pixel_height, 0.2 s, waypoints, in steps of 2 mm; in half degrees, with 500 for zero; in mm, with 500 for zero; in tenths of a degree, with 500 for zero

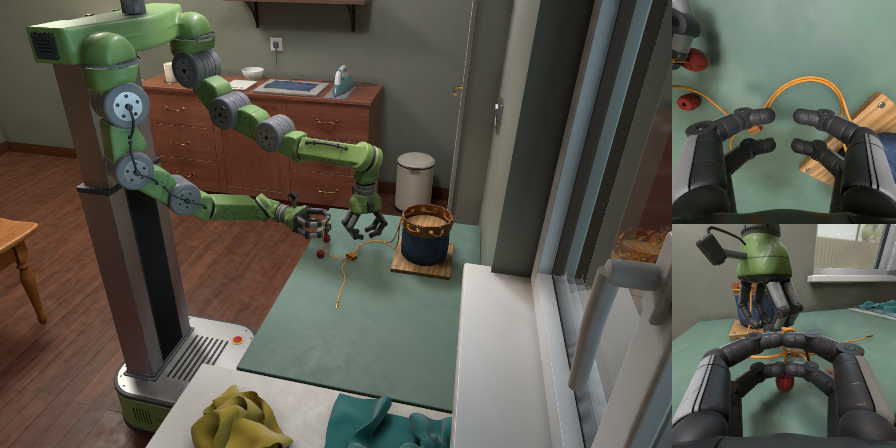R -26 767 1348, 85 -1 -52, -52 -1 -85, 0, tips 19 -6 132, 18 5 131, -18 7 131, -18 -7 131. L 85 783 1318, 1 100 -1, 95 0 31, 17, tips 19 16 131, 18 -17 131, -18 -16 130, -18 16 130. Base. Camera 1638, 0 49 87, 100 0 0

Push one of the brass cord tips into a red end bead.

R327228432t500520483i500472474m500471475r500528476 L363235427500500500499t500500500i500500500m500500500r500499500 B500500500
